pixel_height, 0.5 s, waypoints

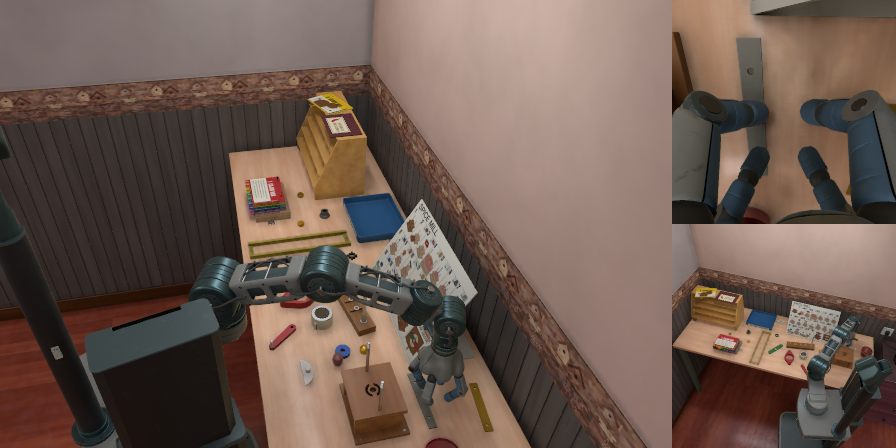R 260 1146 819, 0 100 0, 85 0 -53, 47, tips 0 -32 158, 34 0 158, 0 33 158, -34 0 158. Base. Camera 1184, 1 61 79, 100 -1 0

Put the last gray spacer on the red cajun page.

R425395032500499500497t500501500i498500500m500499500r502500500 B500500500
